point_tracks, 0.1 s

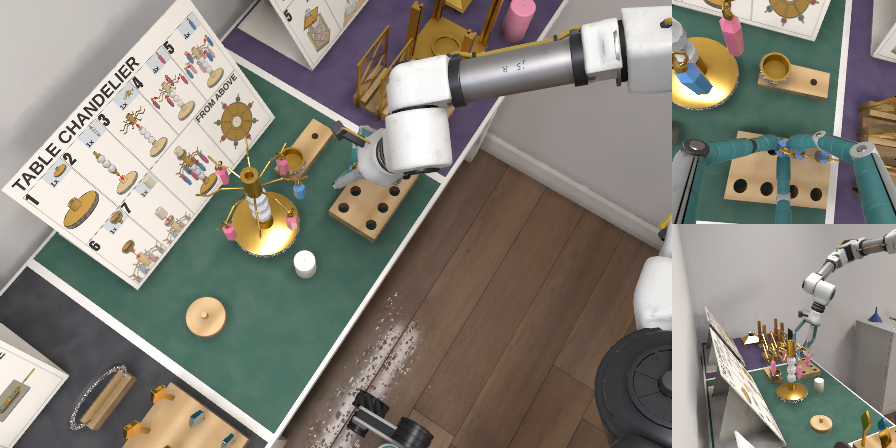R 32 -94 1058, -25 2 97, 80 -56 22, 13, tips 0 -13 198, 10 6 199, -12 6 199. Base. Camera 1078, -1 -34 -94
0: (375.4, 159.6, 0.942)
1: (346.0, 173.4, 1.054)
2: (360.9, 163.1, 1.061)
3: (0.000, -0.013, 0.198)
4: (0.010, 0.006, 0.199)
5: (-0.012, 0.006, 0.199)
base: (0.000, 0.000, 0.000)

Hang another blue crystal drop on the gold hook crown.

0: (350.3, 127.9, 0.900)
1: (329.0, 144.9, 1.016)
2: (339.8, 140.5, 1.020)
3: (0.000, -0.004, 0.195)
4: (-0.002, -0.002, 0.195)
5: (0.001, 0.000, 0.193)
